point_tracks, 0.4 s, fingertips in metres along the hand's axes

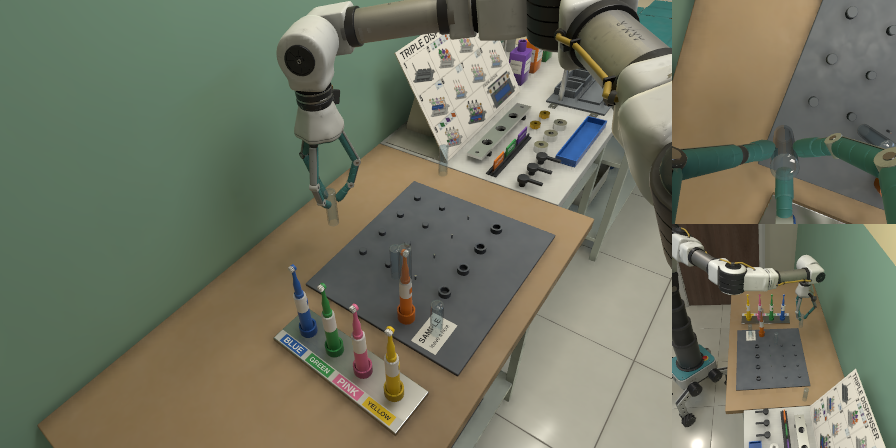R -12 -50 929, 11 73 68, 66 46 -60, 16, tips 0 -15 198, 13 7 199, -12 7 199. Base. Camera 1610, -11 -73 -67
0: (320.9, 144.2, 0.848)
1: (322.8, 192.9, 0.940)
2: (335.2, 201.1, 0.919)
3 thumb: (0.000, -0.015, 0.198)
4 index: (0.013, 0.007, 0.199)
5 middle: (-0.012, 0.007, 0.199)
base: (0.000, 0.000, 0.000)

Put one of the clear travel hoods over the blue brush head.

0: (288.4, 153.8, 0.721)
1: (297.2, 211.1, 0.808)
2: (305.1, 216.9, 0.795)
3 thumb: (0.000, 0.000, 0.193)
4 index: (-0.007, -0.004, 0.190)
5 middle: (0.009, -0.005, 0.189)
